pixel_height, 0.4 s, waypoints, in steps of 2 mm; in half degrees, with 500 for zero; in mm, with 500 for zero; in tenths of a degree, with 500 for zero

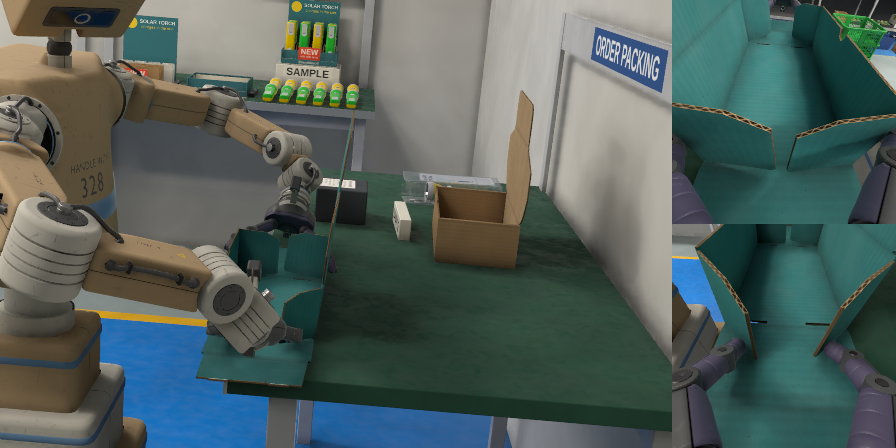R -71 544 1388, 3 44 90, 100 0 -3, 75, tips 0 -45 146, 0 47 147. L -56 527 1705, -9 41 -91, -99 -14 4, 126, tips 0 91 136, 0 -92 135. Base. Camera 1347, 2 26 97, 100 -8 0

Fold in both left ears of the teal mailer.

R258331401500500500482t500509499i500489499 L279259410t500498501i500503502 B500500500
